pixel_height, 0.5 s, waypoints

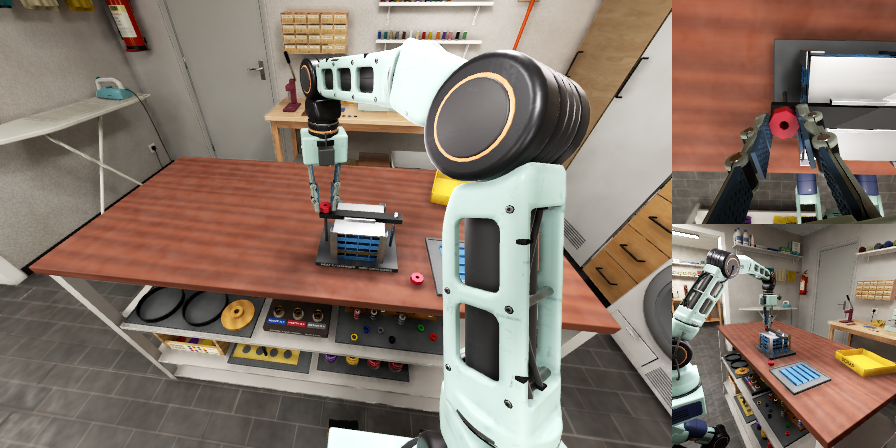R -28 367 522, -1 100 0, 99 1 16, 28. Base. Head 6 40. Camera 519, 0 64 77, 100 0 0

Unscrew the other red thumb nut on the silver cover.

R324202152500500500515 B500500500 E499500
